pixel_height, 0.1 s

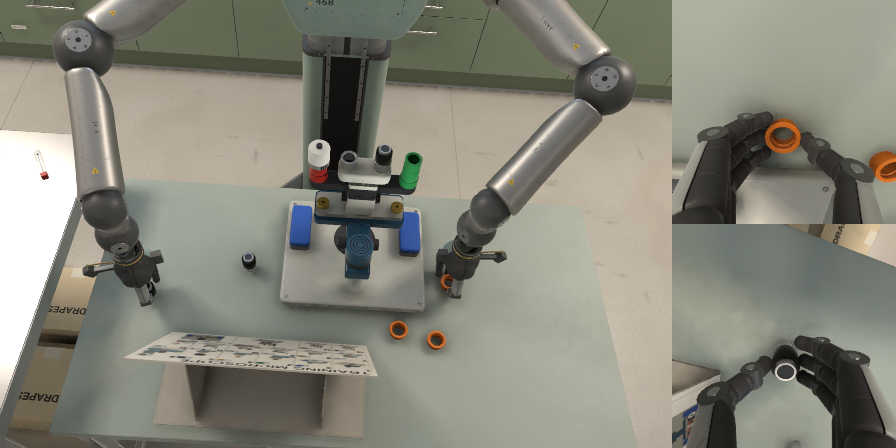R -361 1138 550, 0 100 0, -32 0 95, 28, tips 0 -22 144, 23 21 146, 0 24 146, -23 21 146. L 320 1160 596, -1 100 0, -4 0 -100, 36, tips 0 26 145, 23 -21 146, 0 -27 147, -23 -21 146. Base. Camera 1182, 4 84 54, 100 -5 0

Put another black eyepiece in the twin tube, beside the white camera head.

R145285057500500500486t500502499i500500500m500496499r500500500 L449280022500500500486t500495499i500500500m500507499r500499500 B500500500
